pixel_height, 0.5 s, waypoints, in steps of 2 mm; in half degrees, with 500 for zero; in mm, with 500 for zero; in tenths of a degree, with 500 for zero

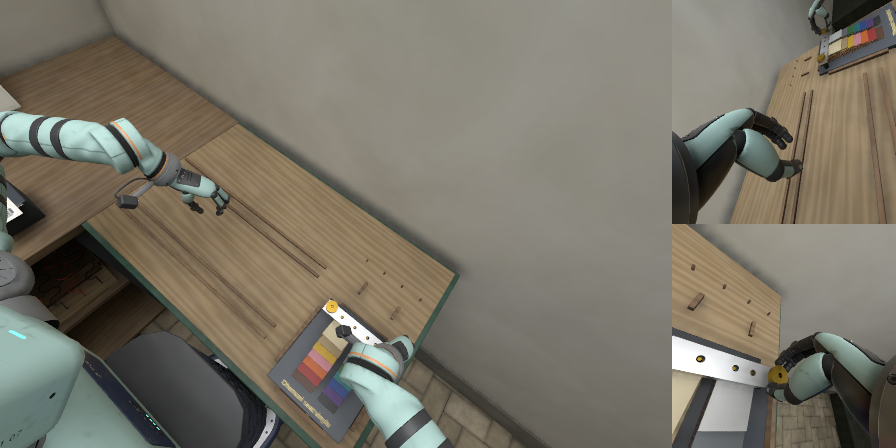R 190 676 97, 0 100 0, 91 0 42, 24, tips 12 22 104, 20 59 105, 6 59 105. L -211 578 367, 0 100 0, -99 0 -12, 25, tips 13 -21 104, 20 -58 105, 5 -58 105. Base. Camera 1599, 10 85 51, 99 -11 0

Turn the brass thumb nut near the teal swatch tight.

R388353461499391500506t500496500i500503500m500502500 L208209510500500500501t500500500m500500500 B500500500
